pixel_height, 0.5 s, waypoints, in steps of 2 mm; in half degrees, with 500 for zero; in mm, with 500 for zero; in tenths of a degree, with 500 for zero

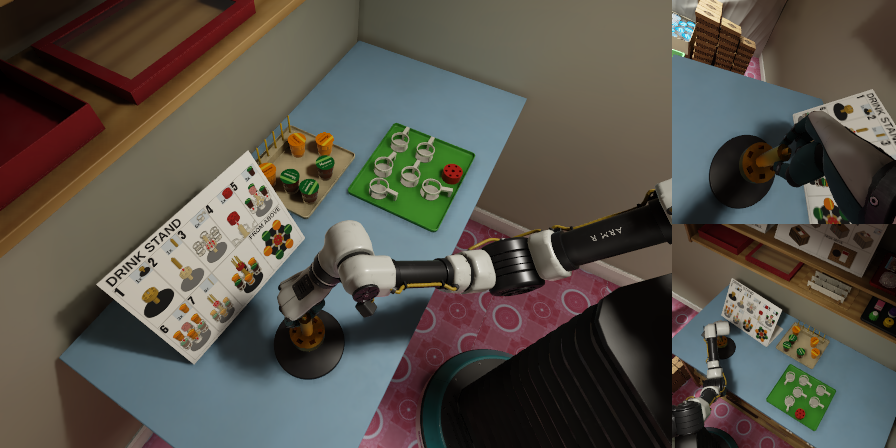R -61 774 261, 1 100 0, -89 1 -45, 10, tips 12 29 124, 16 63 125, 7 45 63, -10 43 56, -22 42 51. Base. Camera 1745, 0 84 54, 100 0 0

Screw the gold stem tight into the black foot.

R304318486500501500517t502488500i500512500m500499505r500499504l500499503 B500500500
